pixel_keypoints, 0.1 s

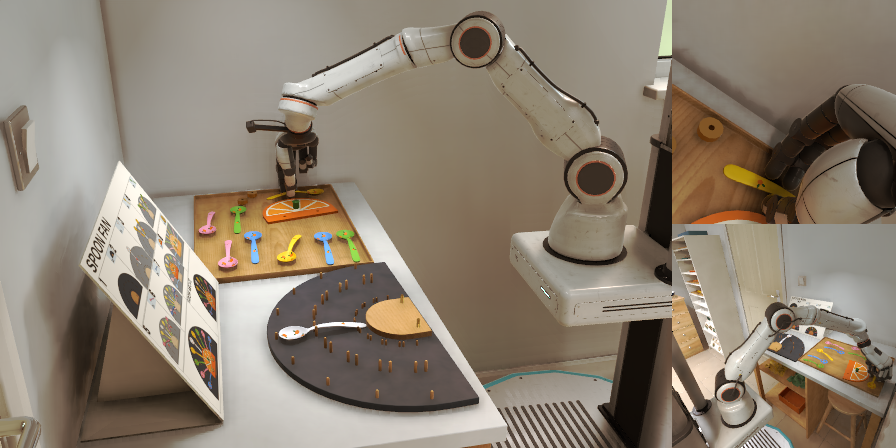R -119 -89 1747, 2 92 40, -17 -39 91, 14, tips 21 49 176, 34 85 178, 9 84 177, -14 57 94, -31 56 84. Base. Camera 627, -2 -92 -39

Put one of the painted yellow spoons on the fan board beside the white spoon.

R451380499454449501452443497t500502500i500497500m500498500r500500500l500500500 B500500500
